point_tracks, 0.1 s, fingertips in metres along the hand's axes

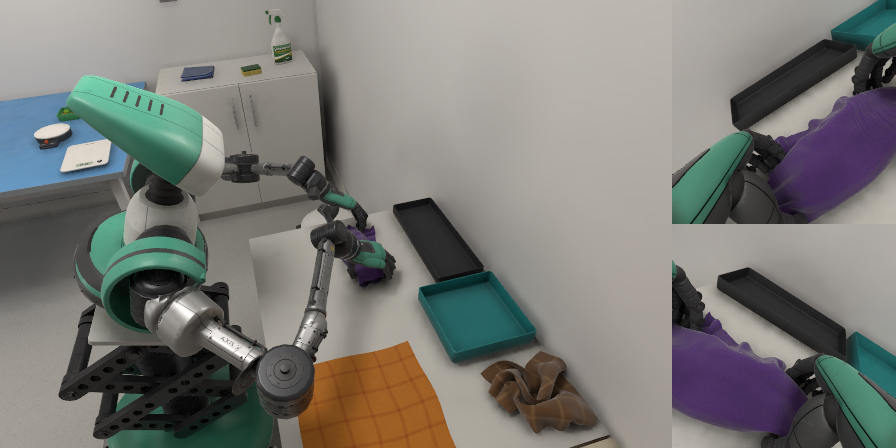R 81 120 1099, 1 67 74, 95 -23 20, 65, tips 15 9 124, 21 87 125, 4 90 125, -13 87 122, -28 89 109. L 30 20 1226, 9 87 48, -98 16 -11, 66, tips 15 -8 125, 21 -88 126, 4 -90 125, -13 -87 122, -28 -89 109. Base. Camera 802, -5 -78 -63
0: (369.1, 240.0, 1.010)
1: (350.9, 274.0, 1.091)
2: (382.0, 265.8, 1.107)
3 thumb: (0.015, 0.009, 0.124)
4 index: (0.021, 0.087, 0.125)
5 middle: (0.004, 0.090, 0.125)
6 ring: (-0.013, 0.087, 0.122)
7 little: (-0.028, 0.089, 0.109)
10: (342.0, 191.9, 1.169)
11: (330.6, 232.4, 1.222)
12: (360.1, 227.6, 1.231)
13 thumb: (0.015, -0.008, 0.125)
14 index: (0.021, -0.088, 0.126)
15 middle: (0.004, -0.090, 0.125)
16 ring: (-0.013, -0.087, 0.122)
17 little: (-0.028, -0.089, 0.109)
base: (0.000, 0.000, 0.000)

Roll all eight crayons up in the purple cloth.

0: (369.1, 240.0, 1.010)
1: (350.1, 274.3, 1.091)
2: (382.7, 265.7, 1.108)
3 thumb: (0.015, 0.006, 0.124)
4 index: (0.021, 0.088, 0.125)
5 middle: (0.004, 0.088, 0.125)
6 ring: (-0.013, 0.088, 0.122)
7 little: (-0.028, 0.091, 0.108)
10: (342.1, 192.0, 1.170)
11: (330.2, 232.6, 1.222)
12: (360.6, 227.6, 1.232)
13 thumb: (0.015, -0.005, 0.124)
15 middle: (0.004, -0.088, 0.125)
16 ring: (-0.013, -0.089, 0.122)
17 little: (-0.028, -0.091, 0.109)
